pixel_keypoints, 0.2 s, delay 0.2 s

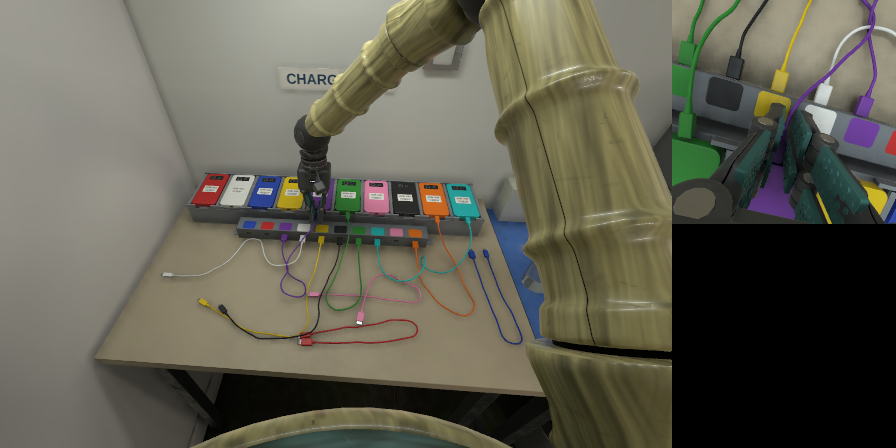R -54 -30 899, 0 79 62, -100 -5 6, 11. Base. Camera 1494, 0 -71 -70

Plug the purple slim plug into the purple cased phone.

R478426499488482500471481501 B500500500
